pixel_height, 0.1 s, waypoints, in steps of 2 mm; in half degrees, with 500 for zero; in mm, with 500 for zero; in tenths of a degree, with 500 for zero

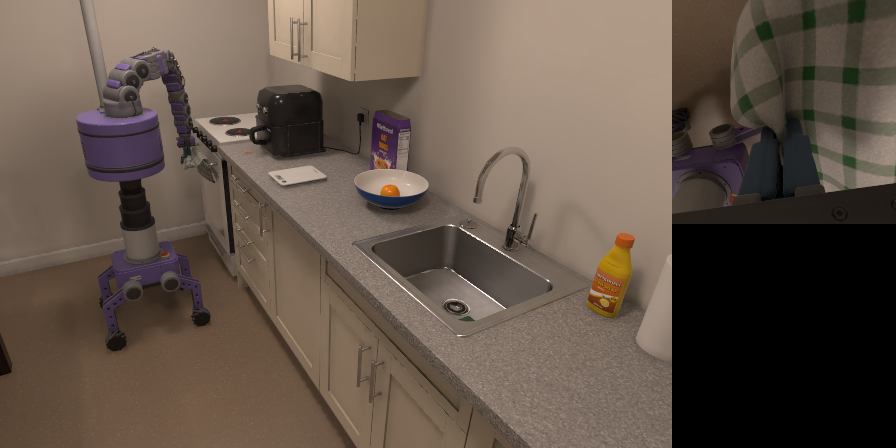R -847 913 2621, 0 100 0, 88 0 48, 8. Base. Camera 1674, 1 45 89, 100 -2 0

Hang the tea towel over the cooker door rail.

R187158378500501500497 B500500500
